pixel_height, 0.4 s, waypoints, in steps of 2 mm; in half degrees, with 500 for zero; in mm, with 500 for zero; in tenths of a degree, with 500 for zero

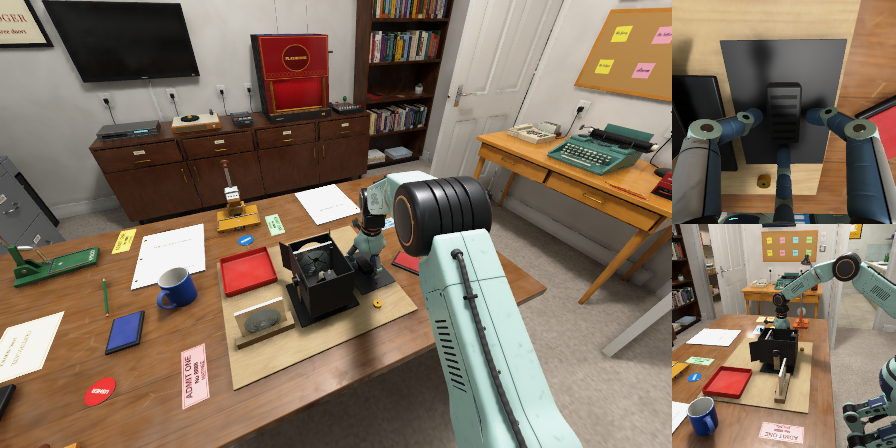R 100 627 603, -1 100 2, 100 1 -8, 58, tips 0 -36 147, 32 18 146, -33 19 148. Base. Camera 1431, 0 60 80, 100 0 0

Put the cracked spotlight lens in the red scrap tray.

R366245445511490501479t500513500i490494501m512493499 B500500500
